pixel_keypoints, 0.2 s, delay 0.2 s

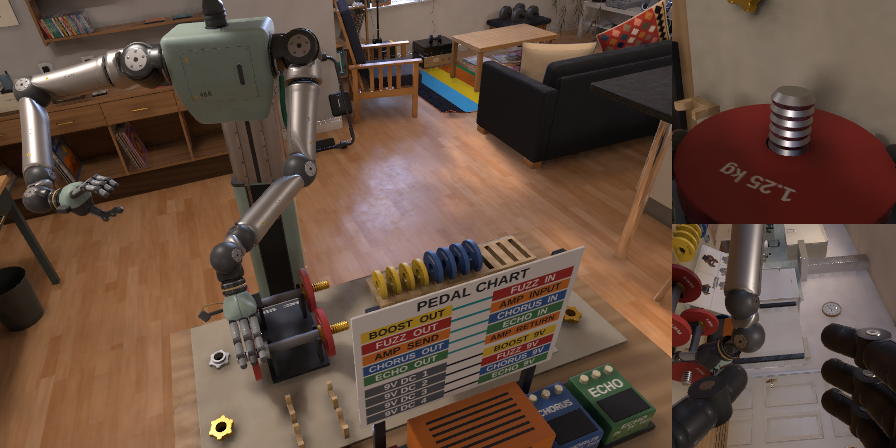R -591 -64 1210, 98 2 -22, -12 -81 -58, 45, tips 0 -32 145, 23 31 146, 0 31 146, -23 31 147. L -202 307 1099, 26 97 1, -21 5 98, 115, tips 0 69 145, 23 -77 145, 0 -64 148, -23 -83 144. Base. Camera 980, -8 -81 -59

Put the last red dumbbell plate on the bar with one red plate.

R239462500283479502272445499t500500500i500500500m500500500 L410610502423674496426690509t500469504i500500500m500540500r500495496 B500500500
